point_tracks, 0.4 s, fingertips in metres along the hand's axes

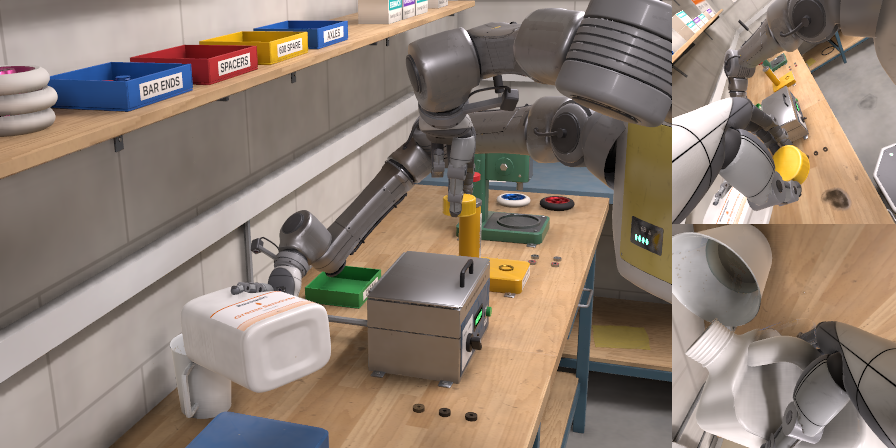R -166 178 1572, -56 25 -79, 20 97 17, 104, tips 8 -13 131, 26 119 132, 7 117 134, -10 120 128. L 174 -34 1272, 4 95 30, -19 30 -94, 40, tips 14 -22 134, 25 -78 135, 7 -78 135, -11 -46 60. Camera 853, -3 -95 -31
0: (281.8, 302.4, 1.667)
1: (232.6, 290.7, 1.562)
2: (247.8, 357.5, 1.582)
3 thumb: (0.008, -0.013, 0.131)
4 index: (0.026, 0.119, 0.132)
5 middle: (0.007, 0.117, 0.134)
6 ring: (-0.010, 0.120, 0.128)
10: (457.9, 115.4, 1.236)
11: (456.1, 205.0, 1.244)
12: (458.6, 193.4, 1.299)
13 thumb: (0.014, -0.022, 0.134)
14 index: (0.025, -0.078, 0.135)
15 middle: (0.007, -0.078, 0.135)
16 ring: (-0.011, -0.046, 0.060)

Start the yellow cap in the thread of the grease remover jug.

0: (281.9, 302.0, 1.666)
1: (232.8, 290.9, 1.562)
2: (247.7, 356.0, 1.581)
3 thumb: (0.008, 0.021, 0.134)
4 index: (0.024, 0.088, 0.139)
5 middle: (0.006, 0.099, 0.136)
6 ring: (-0.011, 0.114, 0.130)
10: (458.2, 115.3, 1.236)
11: (456.7, 203.4, 1.251)
12: (458.6, 194.7, 1.292)
13 thumb: (0.014, -0.047, 0.128)
14 index: (0.023, -0.064, 0.132)
15 middle: (0.007, -0.066, 0.131)
